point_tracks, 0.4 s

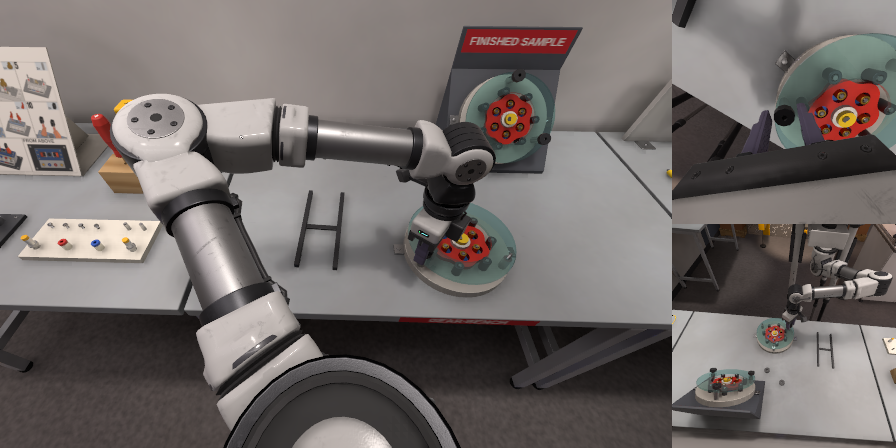R 172 49 579, 1 64 77, 63 -60 49, 36. Base. Head 3 50. Camera 548, 0 -64 -77
0: (441.6, 205.9, 0.487)
1: (417.8, 258.7, 0.565)
2: (432.2, 239.7, 0.593)
base: (0.000, 0.000, 0.000)
head: (0.046, 0.879)

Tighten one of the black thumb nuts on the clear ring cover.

0: (441.6, 205.8, 0.487)
1: (422.6, 252.4, 0.574)
2: (427.8, 245.5, 0.584)
